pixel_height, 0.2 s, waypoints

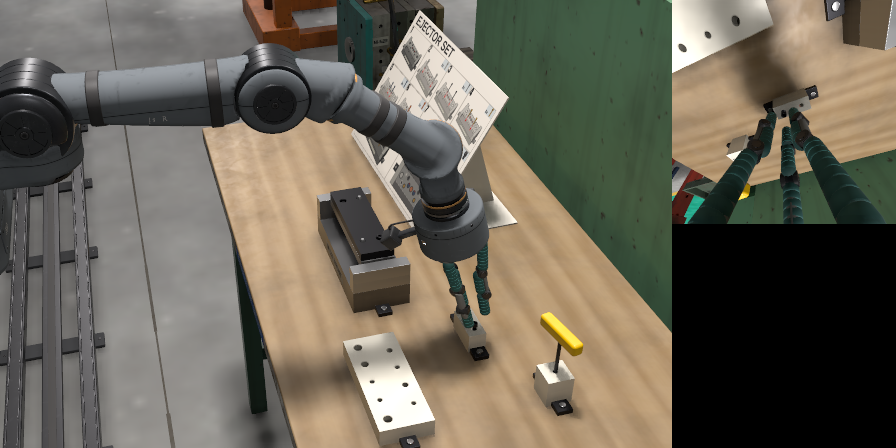R 184 895 1080, 24 97 5, -58 10 81, 24. Base. Camera 966, -1 56 83, 100 2 0

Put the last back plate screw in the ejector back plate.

R471309070500500500500 B500500500
